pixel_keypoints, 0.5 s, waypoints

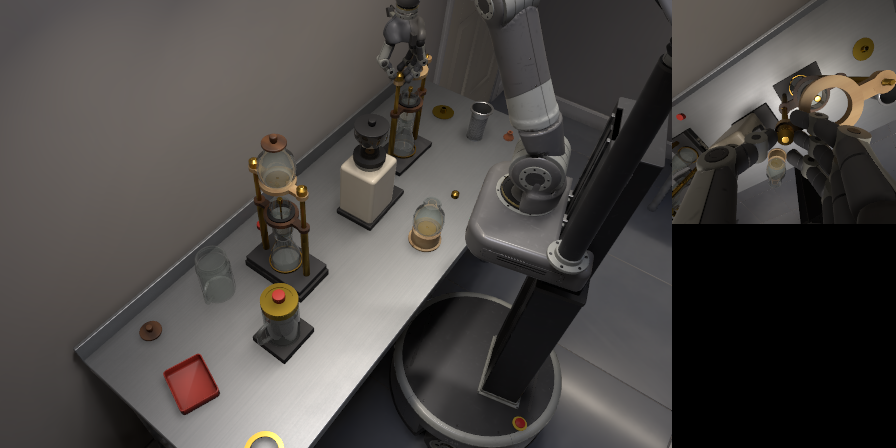R 183 -439 1554, -1 64 77, 95 -24 21, 20, tips 0 -21 176, 30 16 177, 0 22 179, -30 15 177. Base. Camera 2064, 1 -64 -77

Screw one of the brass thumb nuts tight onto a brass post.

R566215502559269508565275496t500503499i500500500m500492498r500501501 B500500500
